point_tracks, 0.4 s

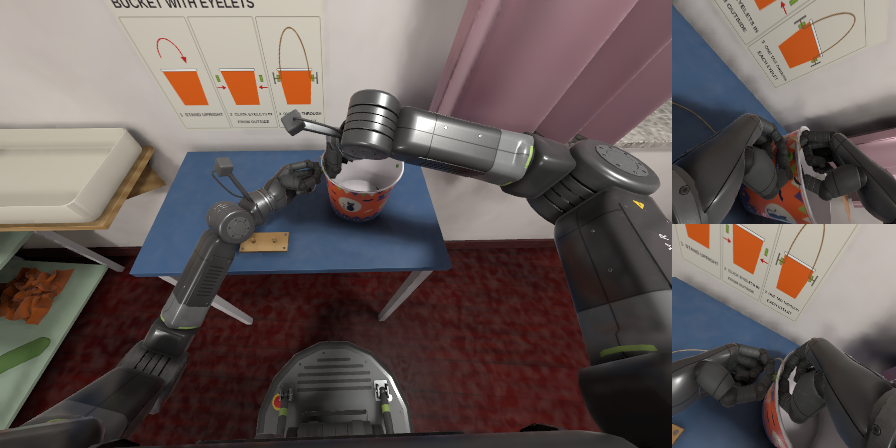R -16 -120 521, -22 51 83, -4 -86 51, 0, tips 17 39 106, 19 52 108, 6 44 68, -10 41 60, -22 40 54. L -28 -119 519, 98 -20 3, 15 61 -77, 0, tips 17 -40 106, 20 -52 108, 6 -44 66, -10 -40 59, -21 -40 53. Base. Head -2 47. Camera 489, 1 -54 -84
0: (340.8, 123.5, 0.421)
1: (328.1, 172.9, 0.516)
2: (327.9, 166.4, 0.526)
3: (0.017, 0.039, 0.106)
4: (0.019, 0.052, 0.108)
5: (0.006, 0.044, 0.068)
6: (-0.010, 0.041, 0.060)
7: (-0.022, 0.040, 0.054)
10: (269.7, 180.5, 0.515)
11: (323.0, 172.1, 0.511)
12: (322.0, 168.2, 0.527)
13: (0.017, -0.040, 0.106)
14: (0.020, -0.052, 0.108)
15: (0.006, -0.044, 0.066)
16: (-0.010, -0.040, 0.059)
17: (-0.021, -0.040, 0.053)
base: (0.000, 0.000, 0.000)
head: (-0.028, 0.822)

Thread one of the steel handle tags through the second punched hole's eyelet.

0: (340.8, 123.5, 0.421)
1: (328.1, 173.3, 0.515)
2: (327.9, 166.0, 0.526)
3: (0.017, 0.034, 0.106)
4: (0.018, 0.058, 0.108)
5: (0.006, 0.044, 0.070)
6: (-0.010, 0.041, 0.062)
7: (-0.022, 0.040, 0.056)
10: (269.8, 180.5, 0.515)
11: (323.1, 172.1, 0.511)
12: (322.1, 168.2, 0.527)
13: (0.018, -0.047, 0.103)
14: (0.021, -0.046, 0.105)
15: (0.006, -0.045, 0.062)
16: (-0.011, -0.042, 0.056)
17: (-0.021, -0.041, 0.052)
head: (-0.027, 0.820)
